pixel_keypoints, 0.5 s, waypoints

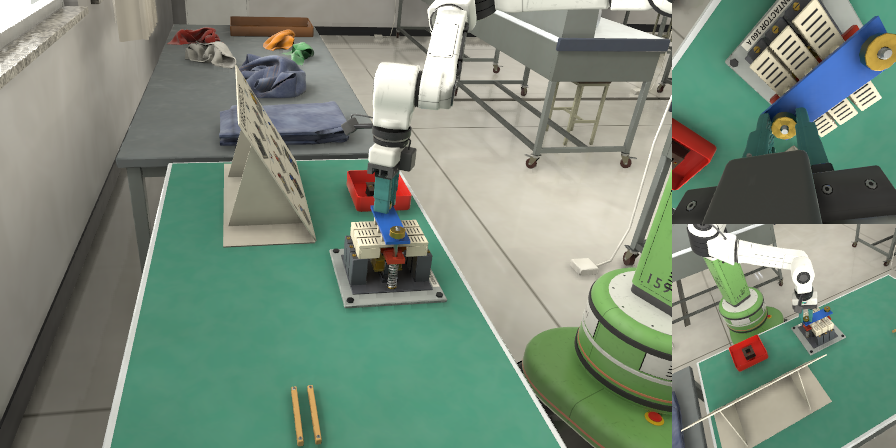R 93 -42 1108, -4 87 49, -40 44 -81, 26. Base. Camera 639, 4 -87 -49

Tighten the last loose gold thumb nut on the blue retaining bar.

R553378500553466485543467516 B500500500
